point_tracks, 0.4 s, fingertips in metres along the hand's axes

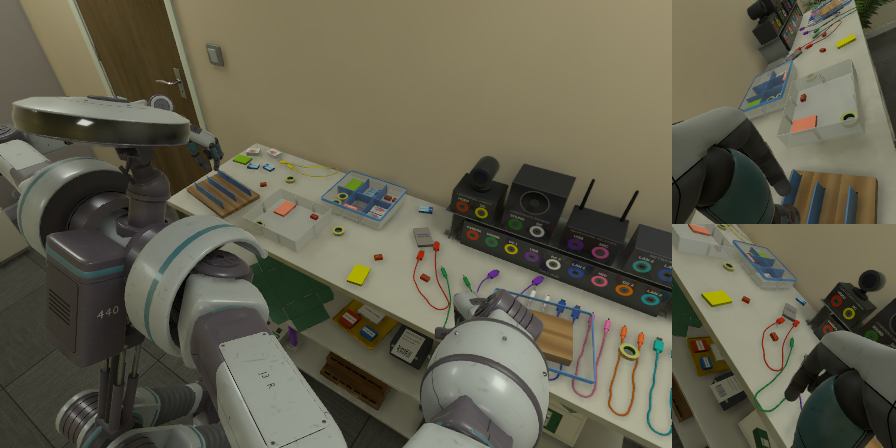R 275 250 886, 6 76 65, 9 -65 75, 46, tips 21 13 153, 21 103 154, 8 55 93. L -454 -210 1483, 11 74 66, -99 2 15, 3, tips 22 -42 153, 24 -75 155, 8 -54 93. Base. Camera 943, -5 -76 -65
0: (470.0, 303.5, 0.808)
1: (463.5, 351.7, 0.862)
2: (459.3, 325.5, 0.911)
3 thumb: (0.021, 0.013, 0.153)
4 index: (0.021, 0.103, 0.154)
5 middle: (0.008, 0.055, 0.093)
10: (199.3, 135.9, 1.404)
11: (207.2, 165.2, 1.485)
12: (213.1, 165.0, 1.482)
13 thumb: (0.022, -0.042, 0.153)
14 index: (0.024, -0.075, 0.155)
15 middle: (0.008, -0.054, 0.093)
base: (0.000, 0.000, 0.000)

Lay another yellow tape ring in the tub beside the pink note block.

0: (469.9, 303.8, 0.809)
1: (463.4, 352.0, 0.862)
2: (459.2, 325.8, 0.911)
3 thumb: (0.021, 0.012, 0.153)
5 middle: (0.009, 0.055, 0.093)
10: (204.5, 137.5, 1.426)
11: (212.6, 166.8, 1.504)
12: (218.6, 166.3, 1.501)
13 thumb: (0.022, -0.041, 0.153)
15 middle: (0.008, -0.054, 0.092)
